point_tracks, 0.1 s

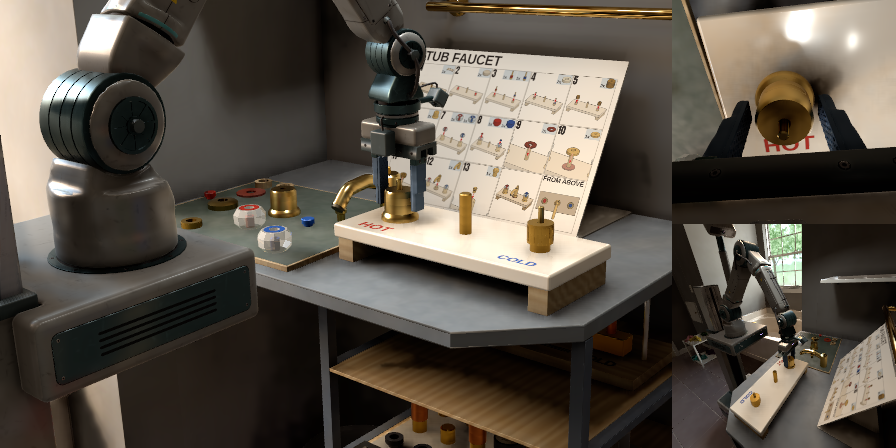R 98 -39 1474, 5 95 31, 71 19 -67, 60. Base. Camera 496, -4 -95 -30
0: (396.8, 120.6, 1.437)
1: (379.4, 193.4, 1.501)
2: (419.0, 202.2, 1.447)
base: (0.000, 0.000, 0.000)

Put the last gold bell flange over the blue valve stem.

0: (396.8, 116.3, 1.435)
1: (379.3, 189.4, 1.499)
2: (419.0, 198.0, 1.445)
